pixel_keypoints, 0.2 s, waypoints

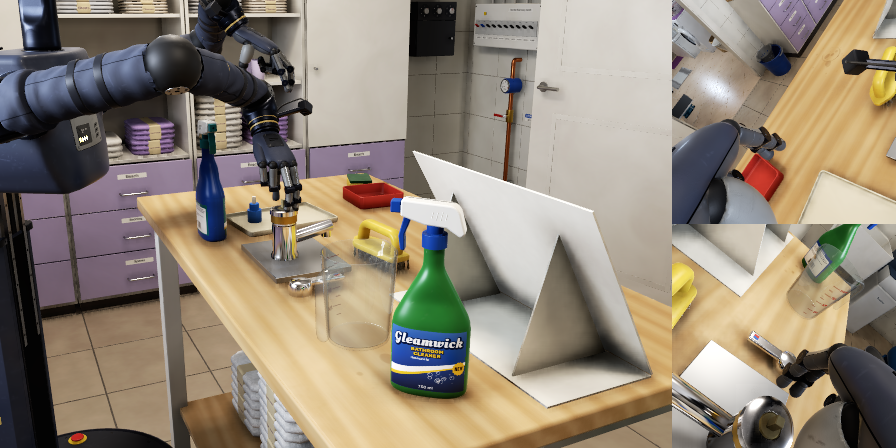R -106 -49 1403, 0 95 30, 42 27 -86, 68, tips 14 5 124, 24 88 125, 6 88 125, -10 40 66, -22 39 60. L -167 -313 1588, 0 96 30, -100 -2 7, 96, tips 15 12 123, 24 -105 124, 6 -106 125, -10 -40 66, -22 -39 60. Base. Camera 1382, 0 -96 -30

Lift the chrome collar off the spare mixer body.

R446383503440463500454478506t501504500i499496500m500496500r500500500l500500500 L425213500t500500500i500500500m500500500r500500500l501500500 B500500500
